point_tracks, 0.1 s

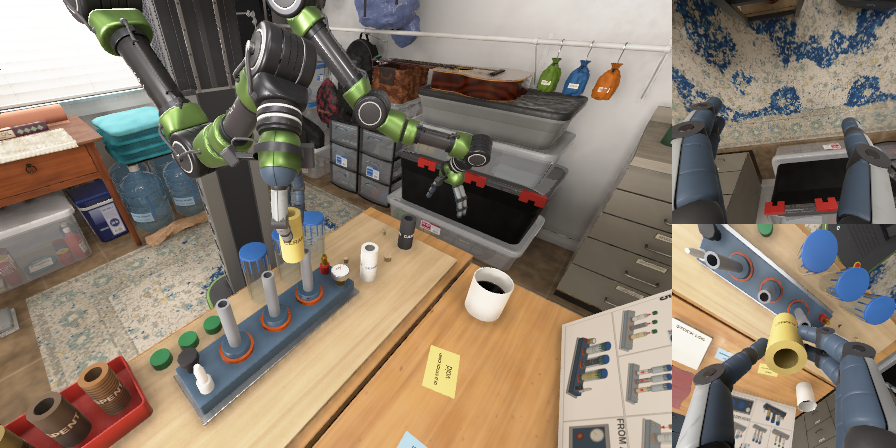R -74 1 490, 1 81 59, 5 -59 81, 29, tips 0 -23 145, 12 23 146, -12 23 146. L 393 -76 1108, 0 81 59, -55 -49 68, 126, tips 0 75 145, 12 -74 147, -12 -74 147. Base. Camera 1383, -1 -81 -59
0: (279.6, 152.5, 0.419)
1: (285.8, 233.0, 0.470)
2: (291.0, 214.7, 0.510)
3: (0.000, -0.023, 0.145)
4: (0.012, 0.023, 0.146)
5: (-0.012, 0.023, 0.146)
10: (451.2, 171.9, 1.037)
11: (428.6, 193.4, 1.157)
12: (460.7, 211.4, 1.058)
13: (0.000, 0.075, 0.145)
14: (0.012, -0.074, 0.147)
15: (-0.012, -0.074, 0.147)
base: (0.000, 0.000, 0.000)

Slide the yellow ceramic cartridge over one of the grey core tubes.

0: (235.7, 165.4, 0.384)
1: (248.7, 247.5, 0.441)
2: (254.9, 232.8, 0.468)
3: (0.000, -0.015, 0.143)
4: (0.012, 0.015, 0.144)
5: (-0.012, 0.016, 0.145)
